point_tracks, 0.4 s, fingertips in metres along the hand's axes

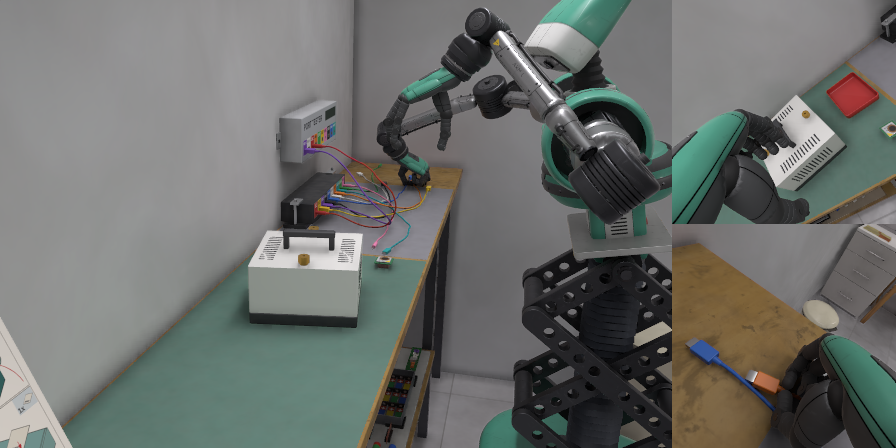R 244 -114 2162, -3 82 57, 100 2 2, 0, tips 18 39 104, 19 56 106, 7 44 68, -10 40 61, -21 40 55. L 149 -146 1225, -1 95 30, 97 9 -24, 61, tips 15 -9 125, 21 -85 126, 4 -85 125, -12 -86 122, -27 -87 110. Base. Camera 538, 1 -95 -30
0: (416.5, 153.0, 2.093)
1: (409.6, 186.6, 2.161)
2: (415.9, 186.7, 2.162)
3 thumb: (0.018, 0.039, 0.104)
4 index: (0.019, 0.056, 0.106)
5 middle: (0.007, 0.044, 0.068)
6 ring: (-0.010, 0.040, 0.061)
7 little: (-0.021, 0.040, 0.055)
10: (422.3, 71.8, 1.188)
11: (441.9, 142.0, 1.215)
12: (396.6, 139.4, 1.234)
13 thumb: (0.015, -0.009, 0.125)
14 index: (0.021, -0.085, 0.126)
15 middle: (0.004, -0.085, 0.125)
16 ring: (-0.012, -0.086, 0.122)
17 little: (-0.027, -0.087, 0.110)
base: (0.000, 0.000, 0.000)

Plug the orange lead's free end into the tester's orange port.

0: (416.3, 152.4, 2.092)
1: (409.5, 186.0, 2.161)
2: (415.8, 186.2, 2.161)
4 index: (0.019, 0.055, 0.107)
5 middle: (0.007, 0.044, 0.066)
6 ring: (-0.010, 0.041, 0.058)
7 little: (-0.021, 0.041, 0.053)
10: (422.1, 72.0, 1.188)
11: (441.7, 142.2, 1.215)
12: (396.4, 139.6, 1.234)
14 index: (0.021, -0.084, 0.126)
15 middle: (0.004, -0.084, 0.125)
17 little: (-0.027, -0.087, 0.109)
